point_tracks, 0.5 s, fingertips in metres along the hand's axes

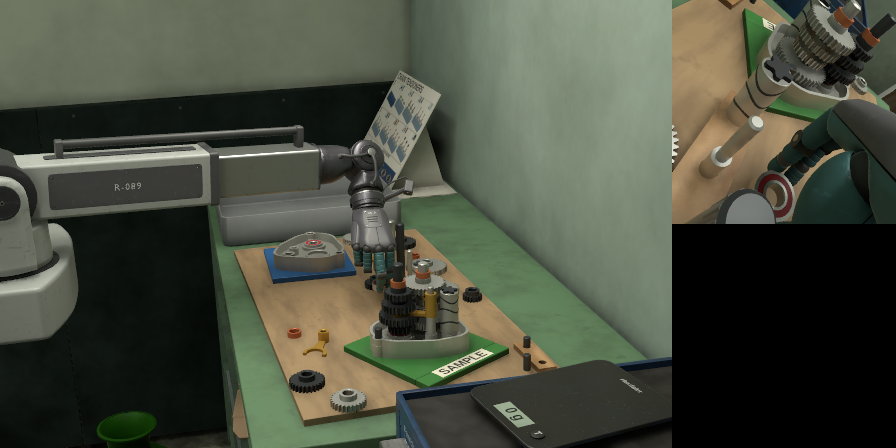R 86 106 1736, 4 95 31, 11 31 -94, 33, tips 15 20 122, 24 67 123, 7 67 123, -8 28 68, -17 30 59. Base. Camera 695, -4 -95 -31
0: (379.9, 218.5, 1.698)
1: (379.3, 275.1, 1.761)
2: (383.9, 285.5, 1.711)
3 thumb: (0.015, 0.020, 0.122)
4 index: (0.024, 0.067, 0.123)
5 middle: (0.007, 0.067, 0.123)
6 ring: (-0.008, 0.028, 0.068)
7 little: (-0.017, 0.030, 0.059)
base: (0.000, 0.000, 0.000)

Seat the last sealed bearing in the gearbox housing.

0: (348.7, 193.3, 1.772)
1: (348.1, 249.8, 1.827)
2: (354.1, 256.0, 1.793)
3 thumb: (0.017, 0.034, 0.119)
4 index: (0.023, 0.059, 0.121)
5 middle: (0.006, 0.061, 0.121)
6 ring: (-0.008, 0.028, 0.064)
7 little: (-0.017, 0.031, 0.057)
